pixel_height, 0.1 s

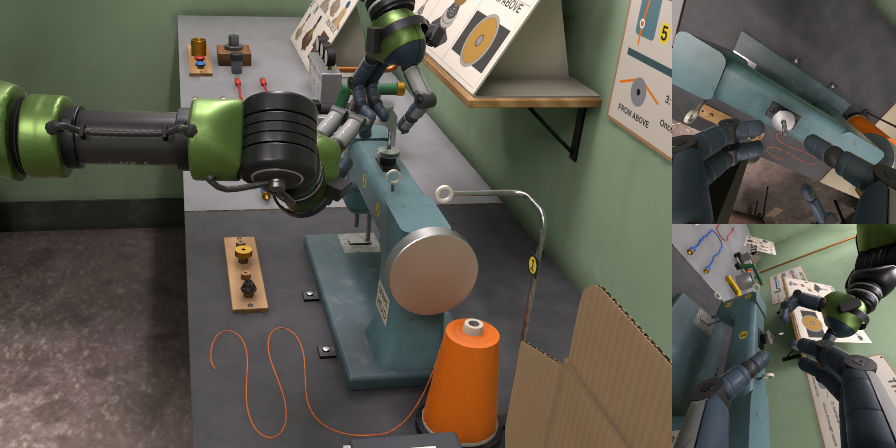R 35 351 938, 40 5 92, 21 -98 -4, 29, tips 0 -24 145, 12 23 146, -12 23 146. L 90 359 1043, 2 100 -5, 59 -5 -81, 38, tips 0 28 130, 12 -27 131, -12 -27 131. Base. Camera 618, 2 44 90, 100 -5 0

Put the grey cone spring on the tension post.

R348147267500500500501t500500500i500500500m500500500 L368101290500500500501t500500500i500500500m500500500
